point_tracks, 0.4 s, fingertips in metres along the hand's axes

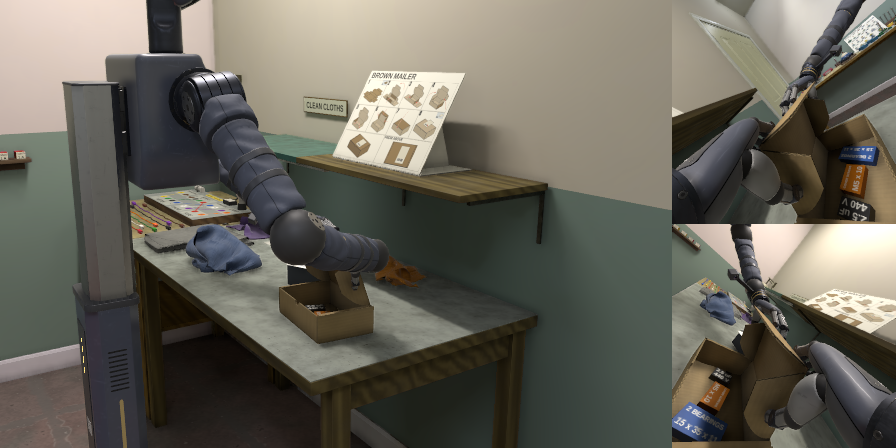R 40 113 1626, -5 64 76, -10 -76 64, 70, tips 15 4 124, 21 89 125, 4 88 125, -12 88 122, -27 87 110. L -34 78 1763, 45 87 -17, -61 44 66, 67, tips 14 -5 125, 21 -88 125, 4 -86 125, -13 -85 122, -27 -87 109. Base. Camera 651, 0 -97 -24
0: (355.3, 238.5, 1.534)
1: (353.8, 284.9, 1.598)
2: (349.5, 254.9, 1.655)
3 thumb: (0.015, 0.004, 0.124)
4 index: (0.021, 0.089, 0.125)
5 middle: (0.004, 0.088, 0.125)
6 ring: (-0.012, 0.088, 0.122)
7 little: (-0.027, 0.087, 0.110)
10: (301.5, 212.7, 1.784)
11: (312.2, 259.5, 1.792)
12: (332.0, 245.7, 1.735)
13 thumb: (0.014, -0.005, 0.125)
14 index: (0.021, -0.088, 0.125)
15 middle: (0.004, -0.086, 0.125)
16 ring: (-0.013, -0.085, 0.122)
17 little: (-0.027, -0.087, 0.109)
base: (0.000, 0.000, 0.000)

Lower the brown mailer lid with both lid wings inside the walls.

0: (348.1, 251.0, 1.524)
1: (349.3, 294.0, 1.597)
2: (342.0, 262.6, 1.647)
3 thumb: (0.016, 0.005, 0.124)
6 ring: (-0.012, 0.089, 0.122)
7 little: (-0.028, 0.090, 0.108)
10: (292.8, 222.4, 1.786)
11: (308.1, 268.0, 1.792)
12: (324.3, 252.8, 1.730)
15 middle: (0.004, -0.087, 0.125)
16 ring: (-0.013, -0.088, 0.122)
